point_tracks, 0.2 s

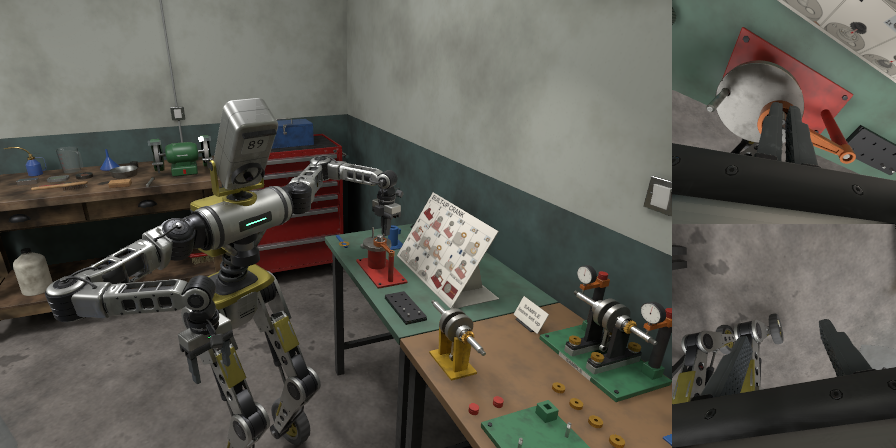R -294 343 1056, 2 92 39, -69 29 -66, 70. L 190 30 1710, 2 92 39, 57 31 -76, 6. Base. Camera 850, -2 -92 -39
0: (203.8, 325.6, 1.010)
1: (226.8, 358.4, 1.086)
2: (193.6, 377.8, 1.026)
10: (385.4, 201.4, 1.664)
11: (386.9, 232.0, 1.701)
12: (382.4, 229.8, 1.720)
base: (0.000, 0.000, 0.000)

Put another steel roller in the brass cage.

10: (385.0, 202.1, 1.663)
11: (386.4, 232.7, 1.699)
12: (382.1, 230.5, 1.719)
